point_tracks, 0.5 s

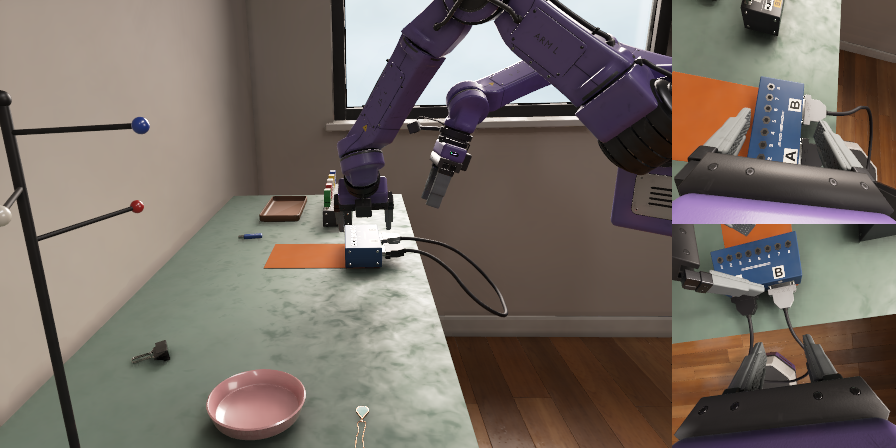R 208 -56 1100, -30 91 27, 1 -28 96, 52. L 62 -3 1083, 8 59 80, 100 -4 -7, 89. Camera 392, -2 -96 -29
0: (450.5, 144.2, 1.068)
1: (433.4, 201.0, 1.065)
2: (427.7, 193.3, 1.135)
10: (361.6, 185.4, 0.987)
11: (389.4, 220.7, 1.079)
12: (338.4, 222.8, 1.087)

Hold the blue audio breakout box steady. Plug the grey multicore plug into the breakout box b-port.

0: (460.3, 137.0, 1.061)
1: (443.6, 194.3, 1.058)
2: (437.2, 187.1, 1.127)
10: (385.8, 152.5, 0.924)
11: (413.2, 192.9, 1.017)
12: (359.0, 195.4, 1.025)
